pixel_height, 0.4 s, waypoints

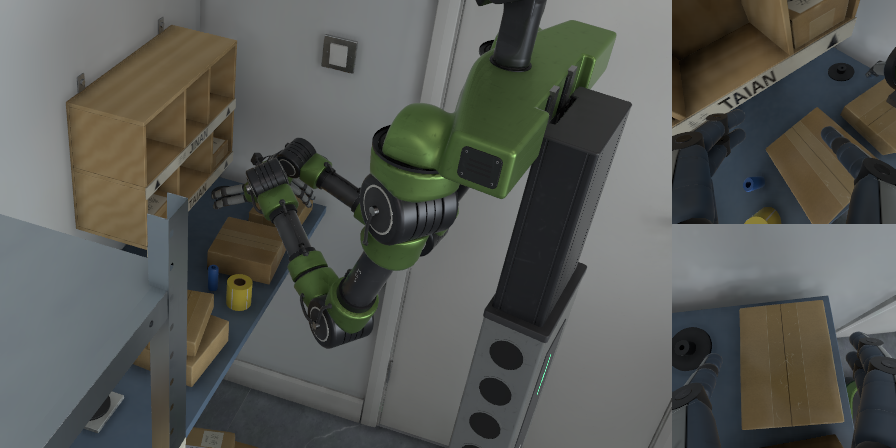R -5 1237 1878, 18 85 50, 94 -1 -33, 126, tips 0 -78 143, 12 77 145, -12 76 145. L -113 1132 1667, -58 64 50, 78 26 57, 83, tips 0 50 145, 12 -50 147, -12 -50 147. Base. Camera 1320, 6 57 82, 99 -11 0

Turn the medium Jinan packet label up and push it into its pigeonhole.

R284203037500499500500t500498500i500501500m500502500 L245196218519499469501t500500500i500500500m500500500 B500500500
